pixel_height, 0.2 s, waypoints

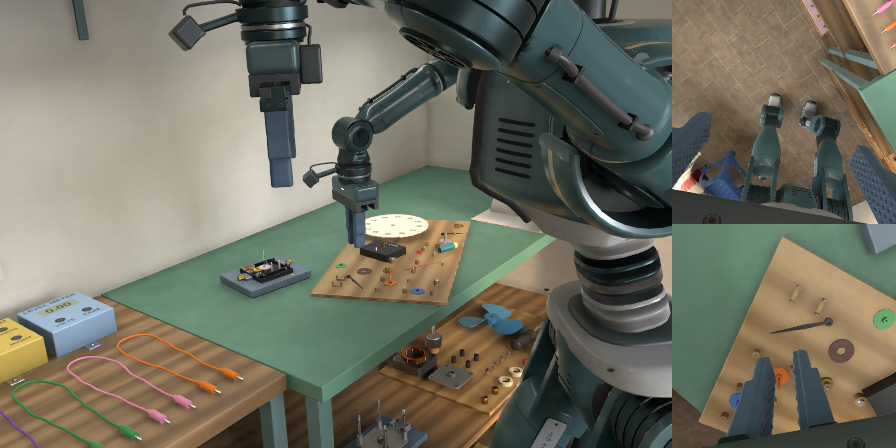R 15 463 1272, -1 100 0, -41 0 91, 16. L -63 161 694, 0 100 0, -3 0 100, 110. Base. Camera 571, -2 32 95, 100 5 0

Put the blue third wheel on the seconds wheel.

R386242107499509499500 B500500500
